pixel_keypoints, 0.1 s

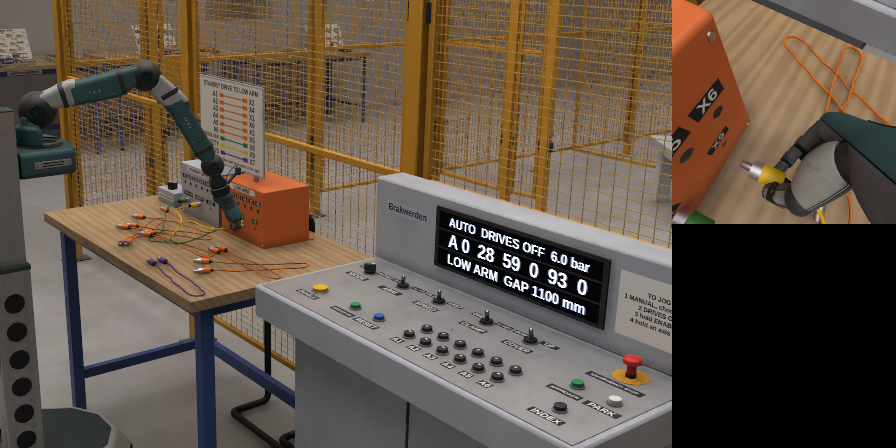R -343 8 3127, -4 59 81, 47 73 -50, 6, tips 16 31 124, 16 59 125, 7 45 63. Base. Camera 1824, 2 -96 -28

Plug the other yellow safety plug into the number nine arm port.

R402476503402505502405510504t502524491i505477490m500500500 B500500500
